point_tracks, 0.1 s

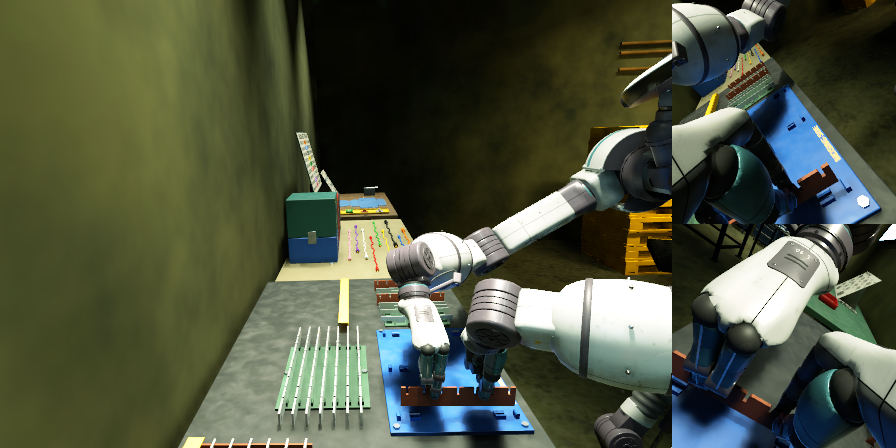R 187 318 843, 4 99 13, -3 13 -99, 0, tips 21 50 152, 25 67 154, 8 55 79. L 284 317 839, 5 96 28, -3 28 -96, 0, tips 22 -50 152, 25 -67 155, 9 -55 79. Base. Camera 558, -4 -98 -20
0: (430.3, 327.1, 0.828)
1: (429.8, 383.7, 0.853)
2: (431.7, 388.8, 0.833)
3: (0.021, 0.050, 0.152)
4: (0.025, 0.067, 0.154)
5: (0.008, 0.055, 0.079)
10: (484.5, 331.5, 0.806)
11: (483.1, 389.9, 0.830)
12: (480.1, 383.3, 0.849)
13: (0.022, -0.050, 0.152)
14: (0.025, -0.067, 0.155)
15: (0.009, -0.055, 0.079)
base: (0.000, 0.000, 0.000)

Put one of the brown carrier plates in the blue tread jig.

0: (430.0, 327.6, 0.830)
1: (430.2, 384.3, 0.854)
2: (432.1, 389.4, 0.834)
3: (0.026, 0.084, 0.135)
4: (0.032, 0.034, 0.136)
10: (483.0, 331.6, 0.808)
11: (481.6, 389.9, 0.832)
12: (478.7, 383.3, 0.851)
13: (0.026, -0.084, 0.135)
14: (0.032, -0.032, 0.136)
